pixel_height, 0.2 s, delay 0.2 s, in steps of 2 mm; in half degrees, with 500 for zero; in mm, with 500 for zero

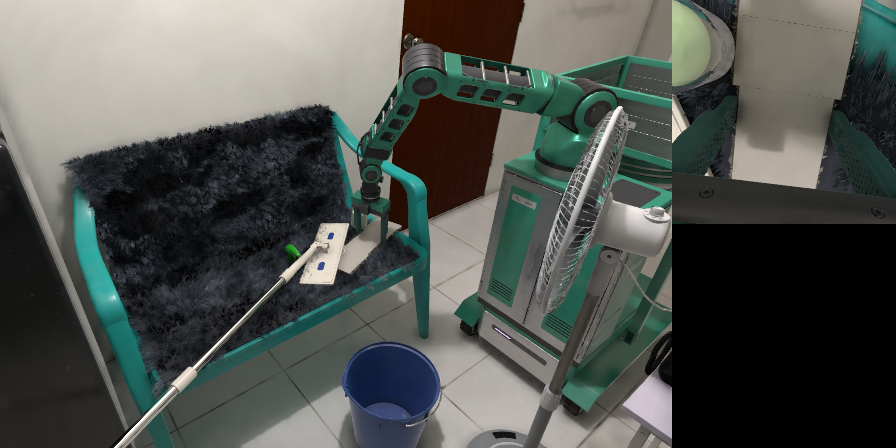R 129 891 1334, 6 100 7, 82 0 -57, 93. Camera 1331, 0 53 85, 100 0 0

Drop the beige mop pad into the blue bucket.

R373235223500500500491
